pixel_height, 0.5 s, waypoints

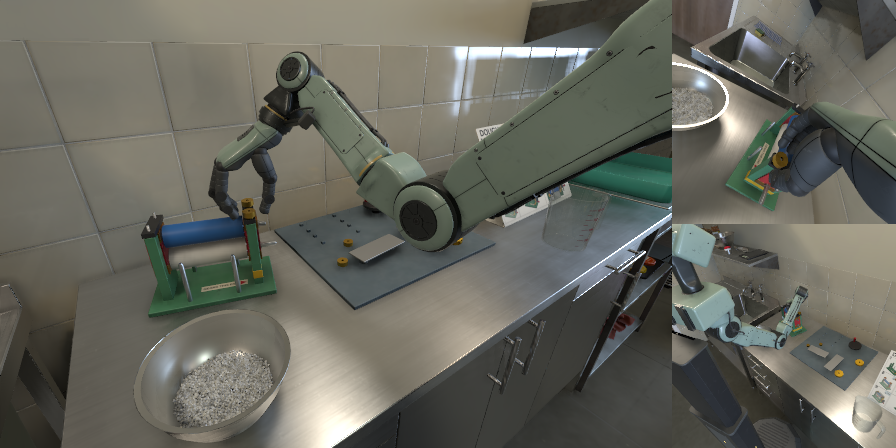R -177 256 591, 0 100 0, -96 0 -28, 39, tips 19 27 148, 27 85 150, 6 85 150, -16 87 145. Base. Camera 448, -1 45 89, 100 2 0

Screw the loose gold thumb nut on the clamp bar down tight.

R247207192500499500489t500507500i500492500m500493500r500492500 B500500500
